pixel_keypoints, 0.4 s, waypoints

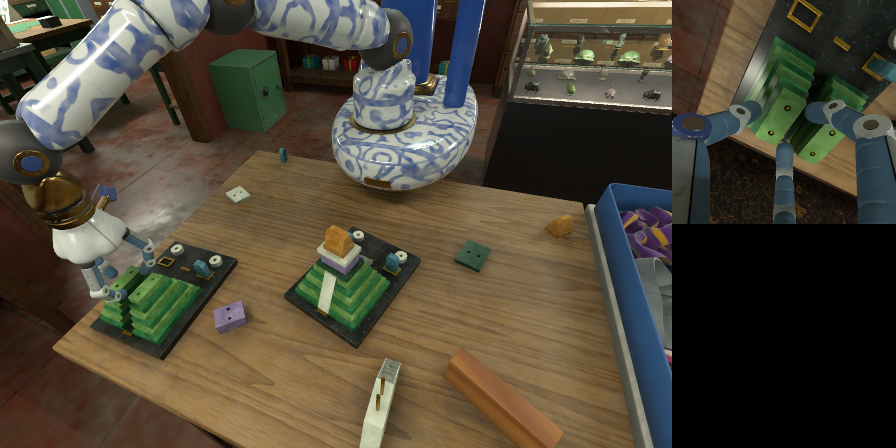R -367 93 553, 1 70 71, 93 26 -26, 45, tips 0 -32 147, 26 16 146, -26 16 146. Base. Camera 1318, -7 -72 -69

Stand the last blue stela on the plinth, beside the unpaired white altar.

R272439534298510531317525528t500510500i495496501m506496500 B500500500
